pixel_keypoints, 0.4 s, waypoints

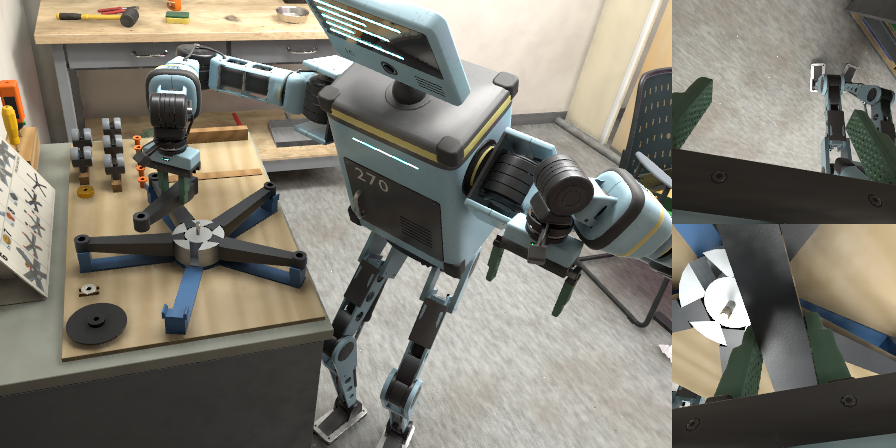R -360 -63 1368, -10 81 58, -95 -25 19, 34. L 314 110 1024, -9 81 58, -77 -43 48, 110. Base. Camera 930, 9 -81 -58

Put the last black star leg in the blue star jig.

R336385501348460501330452499 L707511500 B491488620
